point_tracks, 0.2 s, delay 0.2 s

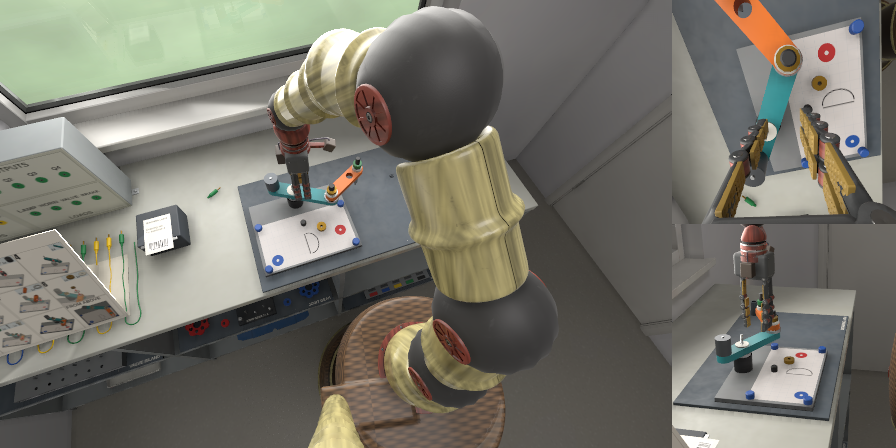R -96 -106 852, -1 44 90, 15 89 -43, 43. Camera 875, 0 -44 -90
0: (296.4, 158.4, 0.744)
1: (299.7, 176.0, 0.865)
2: (302.0, 194.9, 0.838)

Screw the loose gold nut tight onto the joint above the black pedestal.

0: (314.8, 180.3, 0.728)
1: (312.3, 196.3, 0.848)
2: (322.2, 214.1, 0.823)
